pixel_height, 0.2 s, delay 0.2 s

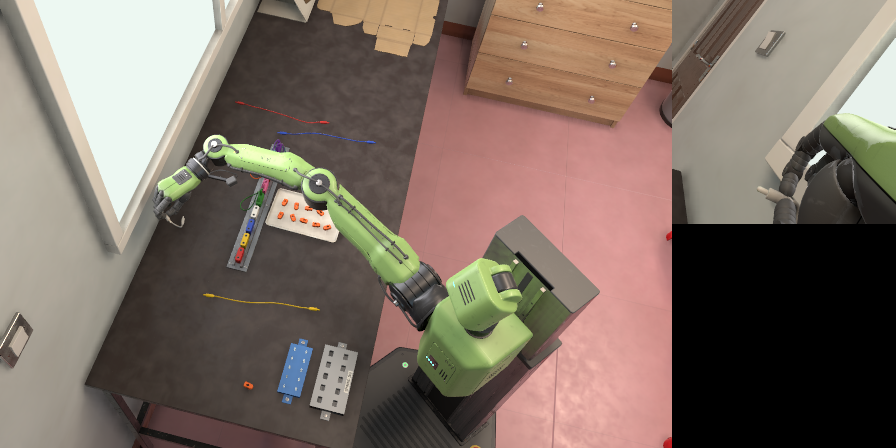R -336 1437 910, -44 81 -39, -56 -58 -58, 0, tips 18 38 105, 21 56 107, 6 45 63, -10 43 55. Base. Camera 1669, 6 84 53, 100 -7 0

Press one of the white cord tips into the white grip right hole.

R144215290500502535501t501506497i499494496m500500500r500500500 B500500500
